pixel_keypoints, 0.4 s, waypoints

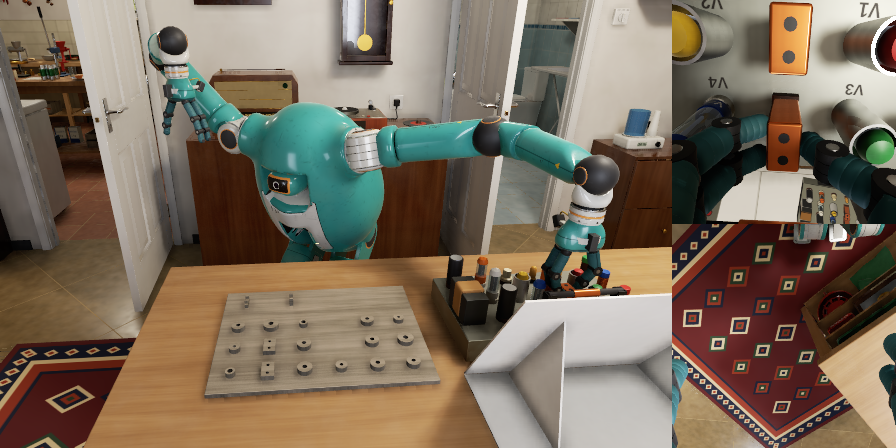R -415 -250 1261, 0 91 41, 86 21 -47, 126, tips 0 -75 146, 12 74 147, -12 74 147. L 463 127 915, -1 92 39, 99 -3 10, 16, tips 0 17 145, 12 -17 146, -12 -16 146. Base. Camera 610, 0 -91 -41

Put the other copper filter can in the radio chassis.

L742516503734597502724598503t500479490i500517493m500518493 B500500500
